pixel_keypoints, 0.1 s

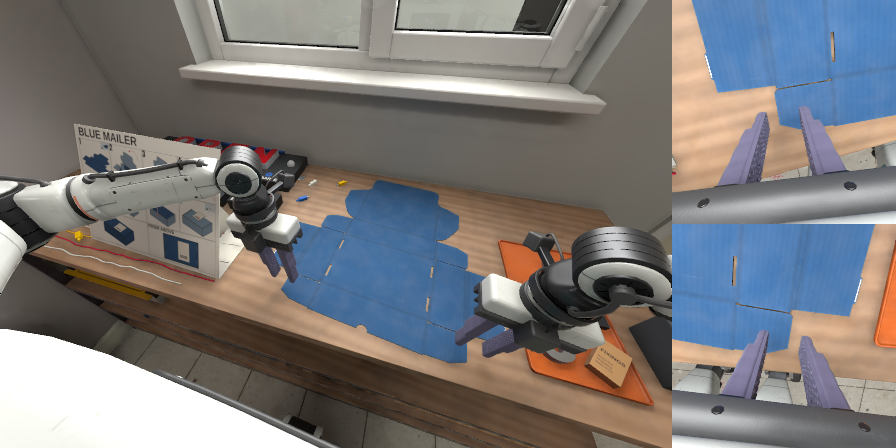R 251 214 419, -10 67 74, 92 34 -18, 37. L -117 109 524, 10 73 68, 92 19 -34, 37. Base. Camera 1276, 0 -70 -71

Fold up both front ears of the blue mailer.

R675643532 L434524521460582518439572517 B500500500
